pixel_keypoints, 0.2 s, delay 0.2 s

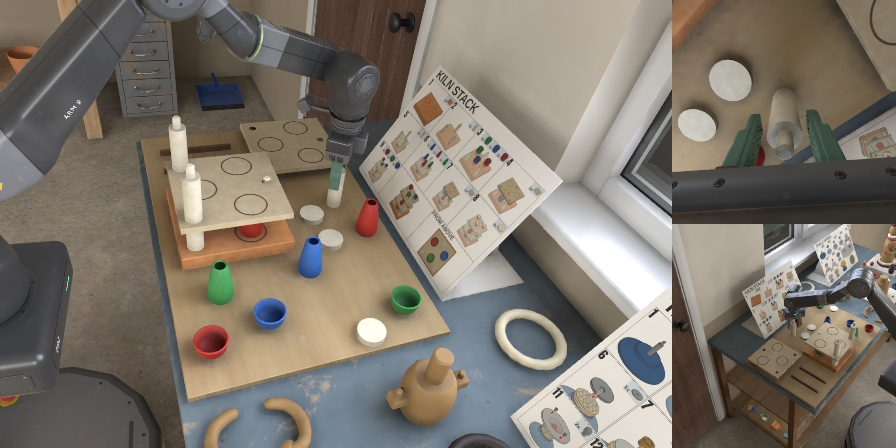R 3 -98 1077, -13 74 66, 24 -63 74, 43. Base. Camera 724, 13 -74 -66

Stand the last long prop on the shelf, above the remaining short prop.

R508354500498437507503420494 B500500500
